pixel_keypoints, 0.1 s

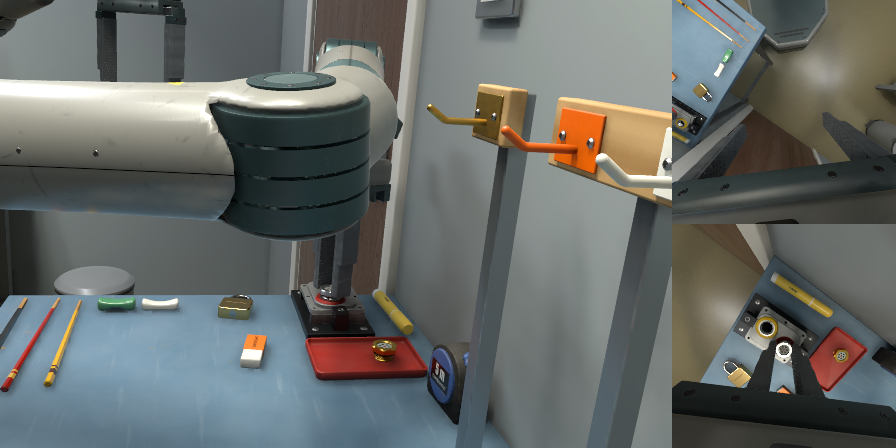R -5 73 818, -8 96 26, 61 25 -75, 26. L -294 -191 975, -8 96 26, -83 -21 51, 128. Camera 340, 8 -96 -26

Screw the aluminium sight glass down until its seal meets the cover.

R502446500494582491494590509 L304183500272300500338316500
